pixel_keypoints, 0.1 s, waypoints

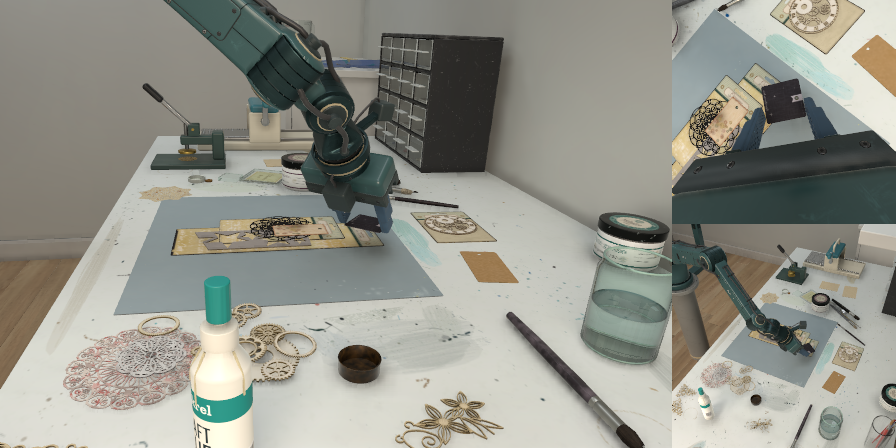R 40 -8 718, 24 56 79, 89 21 -42, 55. Camera 296, 4 -93 -35

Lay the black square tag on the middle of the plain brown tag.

R527407508538488499577509477
